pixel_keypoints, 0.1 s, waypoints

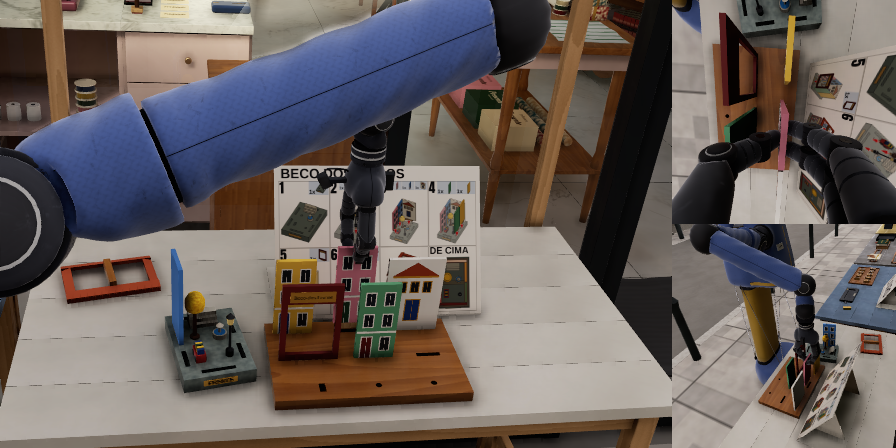R 40 45 1542, -8 87 49, -17 -49 85, 2, tips 0 -14 176, 15 10 178, -15 10 178. Base. Camera 993, 8 -87 -49

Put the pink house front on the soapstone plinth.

R529427491523519493522513490t500526486i500478490m500479490 B500501500
